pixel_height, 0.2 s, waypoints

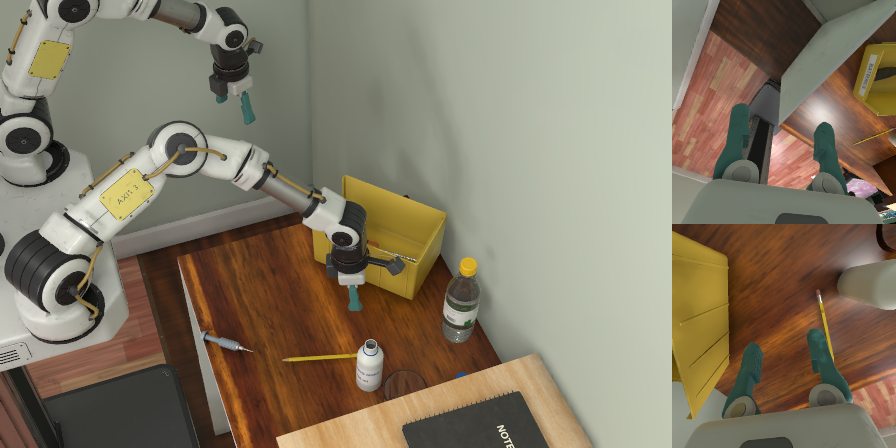R 39 1365 1004, 10 100 0, -1 0 -100, 50. L -200 1224 1357, 0 100 0, 69 0 -72, 72. Camera 1488, 0 76 65, 100 0 0

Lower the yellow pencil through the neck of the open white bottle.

R359317088500494508500 L234106264
